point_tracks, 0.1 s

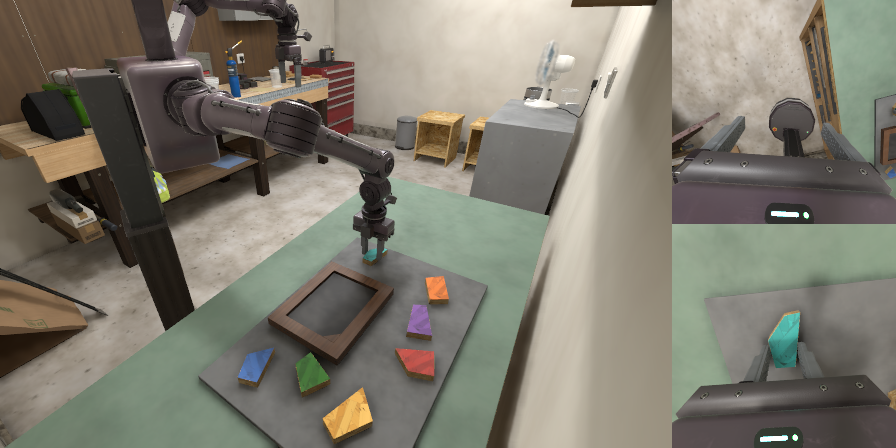R 108 85 1002, 2 85 52, 81 29 -50, 39. L -170 -531 1252, 1 85 53, 55 43 -71, 110. Base. Camera 638, -1 -85 -53
0: (372.8, 217.0, 0.939)
1: (362.7, 248.3, 1.017)
2: (379.8, 254.9, 0.987)
10: (286.8, 44.1, 1.189)
11: (297.8, 82.9, 1.206)
12: (281.8, 78.3, 1.298)
base: (0.000, 0.000, 0.000)

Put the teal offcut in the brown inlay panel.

0: (372.8, 217.6, 0.940)
1: (363.8, 249.3, 1.016)
2: (378.5, 255.1, 0.990)
10: (287.1, 44.2, 1.189)
11: (298.1, 83.0, 1.206)
12: (282.1, 78.4, 1.298)
